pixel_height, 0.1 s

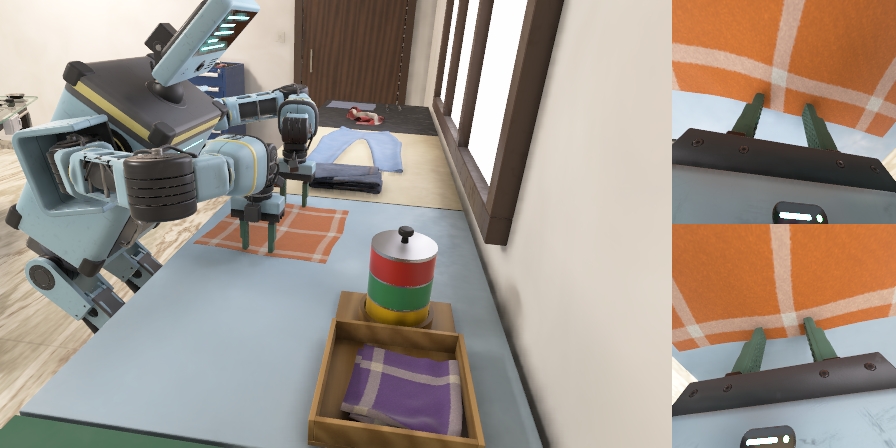R -154 481 930, 0 100 0, 98 0 -18, 50. L -97 483 1219, 0 100 0, -98 0 18, 51. Base. Camera 498, 2 41 91, 100 -5 0

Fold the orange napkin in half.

R257245014 L293201013 B500500500
